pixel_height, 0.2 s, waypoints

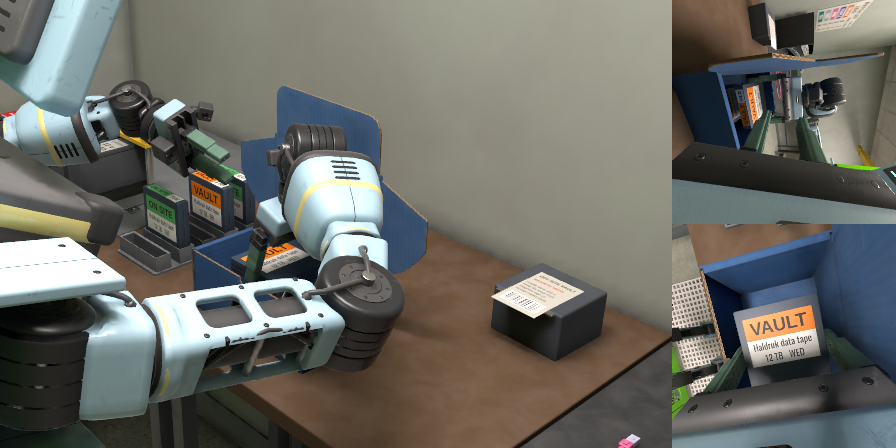R -67 642 1214, -23 94 25, 73 -1 69, 101. L -163 533 1322, 74 21 -64, -7 -92 -38, 36. Base. Camera 733, 1 43 90, 100 -2 0

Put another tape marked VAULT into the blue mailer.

R281282060500500500490 L216161199515511500500 B500500500
